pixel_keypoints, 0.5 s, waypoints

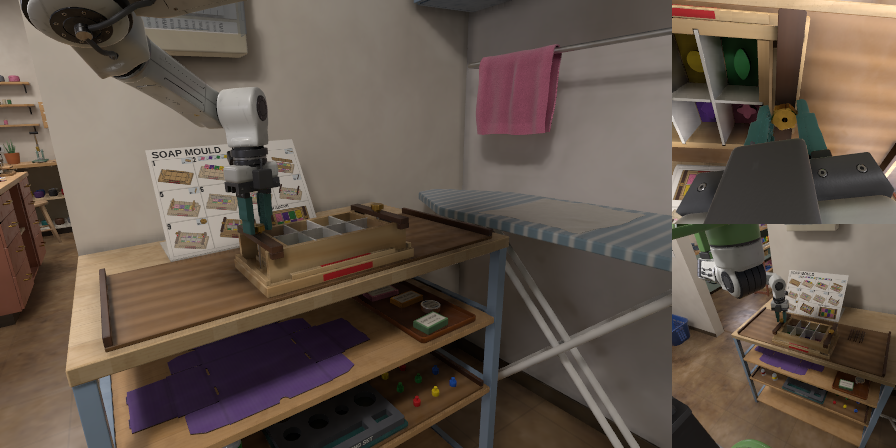R -157 3 780, 5 96 26, -70 22 -68, 30. Base. Camera 1162, -5 -96 -26

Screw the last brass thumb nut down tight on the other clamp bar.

R414411501436497494403504508 B500500500
